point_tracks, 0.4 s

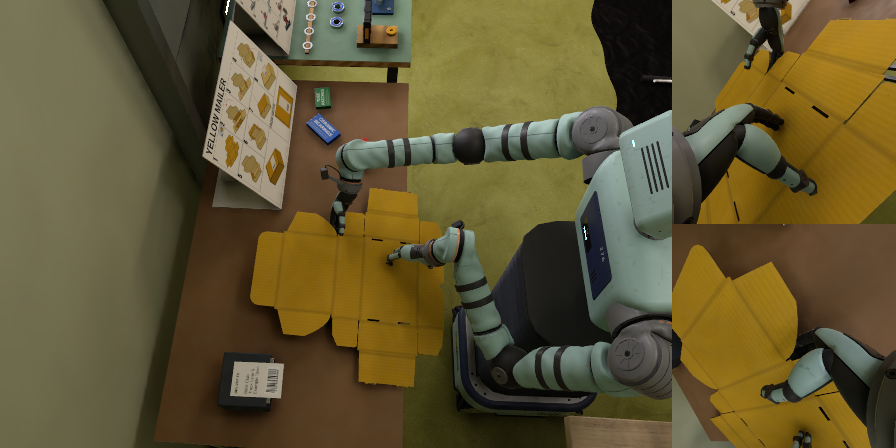R 6 26 1435, -1 96 -27, -26 26 93, 45, tips 13 10 105, 18 68 105, 3 68 105. L 190 99 1423, 6 43 90, 98 15 -14, 81, tips 13 10 103, 18 -89 104, 4 -89 105. Base. Camera 2183, -4 -42 -90
0: (338.0, 188.9, 1.467)
1: (340.8, 230.2, 1.404)
2: (334.2, 236.4, 1.465)
3: (0.013, 0.010, 0.105)
4: (0.018, 0.068, 0.105)
5: (0.003, 0.068, 0.105)
10: (412.7, 243.1, 1.315)
11: (429.7, 265.1, 1.416)
12: (390.1, 258.8, 1.430)
13: (0.013, 0.010, 0.103)
14: (0.018, -0.089, 0.104)
15: (0.004, -0.089, 0.105)
base: (0.000, 0.000, 0.000)

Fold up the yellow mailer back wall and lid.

0: (337.4, 188.9, 1.467)
1: (341.1, 229.5, 1.402)
2: (334.2, 236.4, 1.462)
3: (0.013, 0.011, 0.105)
4: (0.018, 0.067, 0.105)
10: (409.8, 245.4, 1.328)
11: (429.0, 267.1, 1.426)
12: (389.7, 261.5, 1.445)
15: (0.004, -0.090, 0.105)
